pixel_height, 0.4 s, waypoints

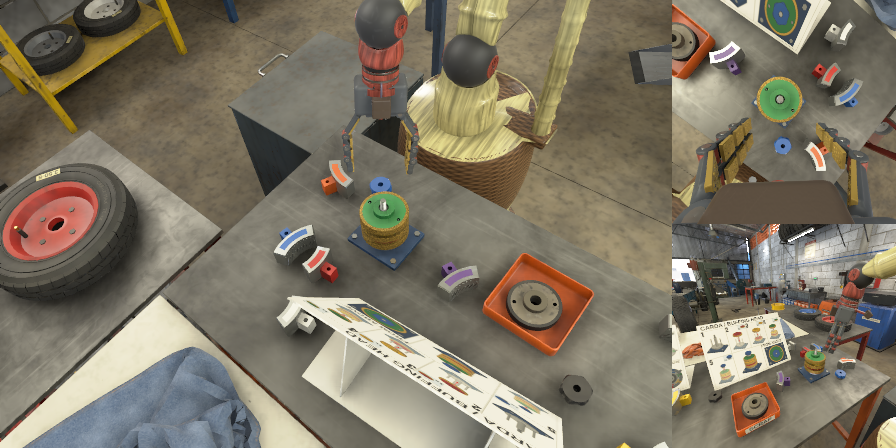R -4 747 662, -7 97 -22, -100 -7 1, 101. Camera 935, -10 81 57, 99 12 0

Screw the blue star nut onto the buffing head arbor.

R377148178510469501467
